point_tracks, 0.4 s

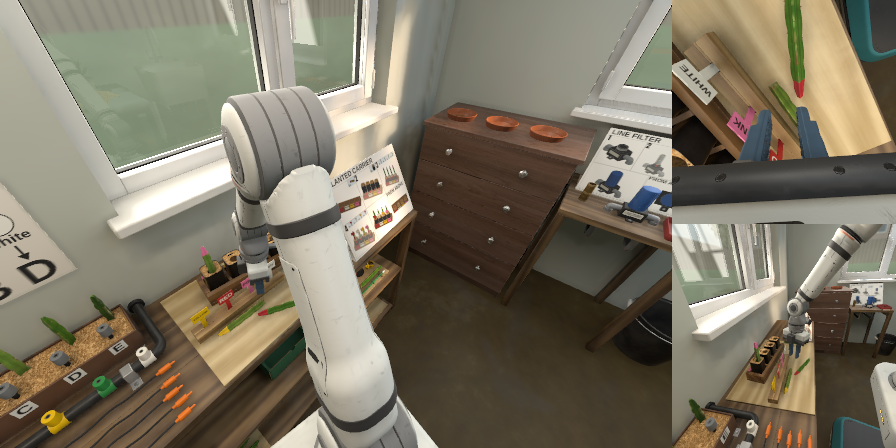R -212 169 761, -9 77 63, 35 62 -70, 24. Camera 730, 0 -77 -64
0: (254.2, 253.9, 0.685)
1: (257.2, 278.1, 0.777)
2: (259.7, 290.6, 0.745)

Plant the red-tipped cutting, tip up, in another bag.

0: (250.3, 269.2, 0.692)
1: (265.6, 288.6, 0.790)
2: (268.8, 300.8, 0.758)
